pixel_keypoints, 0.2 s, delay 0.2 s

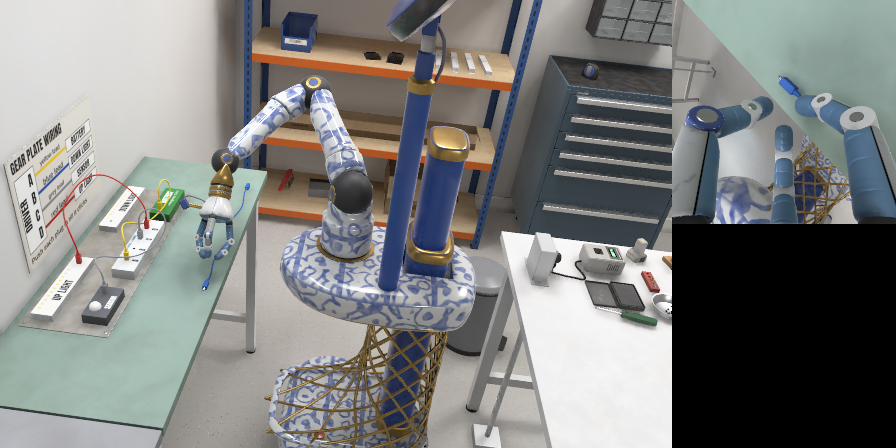R -330 77 1610, -13 98 -18, 1 18 98, 24, tips 0 -20 146, 18 10 147, -17 10 146. Base. Camera 1895, 9 -83 -55

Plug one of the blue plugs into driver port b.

R378501492369567490373570495t500501500i500499500m500499500 B500500500
